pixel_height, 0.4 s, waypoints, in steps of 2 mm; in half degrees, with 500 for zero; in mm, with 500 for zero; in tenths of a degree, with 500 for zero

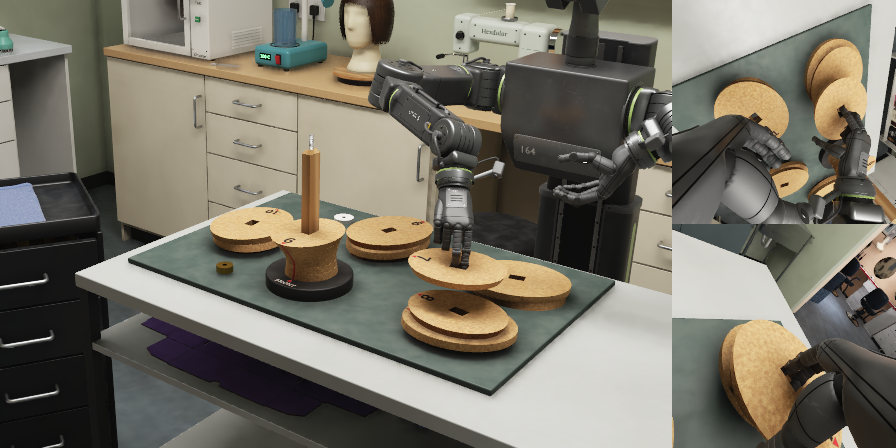R 221 619 1452, -1 100 0, -5 0 -100, 71, tips 13 -11 103, 18 81 107, 3 65 105, -8 33 56, -18 33 50. L 388 481 1484, -97 -1 24, 1 -100 1, 45, tips 13 -10 104, 18 -68 105, 3 -68 105, -10 -69 102, -23 -70 92. Base. Camera 1591, 1 36 93, 100 -2 0

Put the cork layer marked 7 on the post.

R441204517497438498501t500499499i503510497m500491498r500500500l500500500 L509215524496554507501t500500500i500500500m500501500l500500500
